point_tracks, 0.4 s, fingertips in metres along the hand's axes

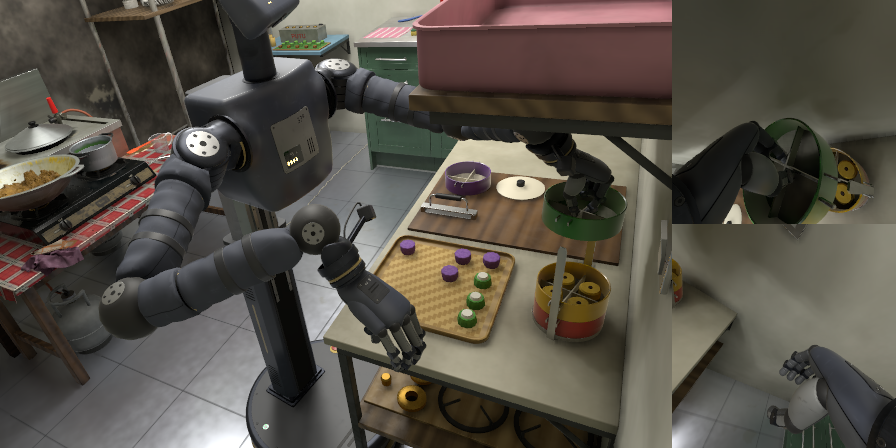R 88 186 772, 14 83 55, 79 24 -56, 47, tips 15 16 124, 21 78 125, 4 79 125, -12 79 122, -28 81 109. L 467 -24 939, 14 77 62, -99 12 8, 0, tips 15 -36 124, 16 -55 125, 7 -45 63, -10 -43 56, -22 -42 51. Base. Camera 833, -14 -83 -55
0: (385.6, 284.3, 0.706)
1: (373.6, 334.9, 0.790)
2: (410.8, 351.3, 0.753)
3 thumb: (0.015, 0.016, 0.124)
4 index: (0.021, 0.078, 0.125)
5 middle: (0.004, 0.079, 0.125)
6 ring: (-0.012, 0.079, 0.122)
7 little: (-0.028, 0.081, 0.109)
10: (593.3, 156.0, 0.864)
11: (576.3, 210.9, 0.940)
12: (587.2, 209.6, 0.938)
13 thumb: (0.015, -0.036, 0.124)
14 index: (0.016, -0.055, 0.125)
15 middle: (0.007, -0.045, 0.063)
16 ring: (-0.010, -0.043, 0.056)
17 little: (-0.022, -0.042, 0.051)
base: (0.000, 0.000, 0.000)

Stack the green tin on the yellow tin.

0: (385.4, 284.3, 0.706)
1: (373.4, 334.9, 0.790)
2: (410.7, 351.3, 0.753)
7 little: (-0.027, 0.081, 0.109)
10: (589.5, 172.6, 0.876)
11: (574.7, 225.4, 0.951)
12: (585.4, 223.7, 0.950)
13 thumb: (0.017, -0.050, 0.119)
14 index: (0.019, -0.041, 0.120)
16 ring: (-0.011, -0.043, 0.056)
17 little: (-0.021, -0.041, 0.052)
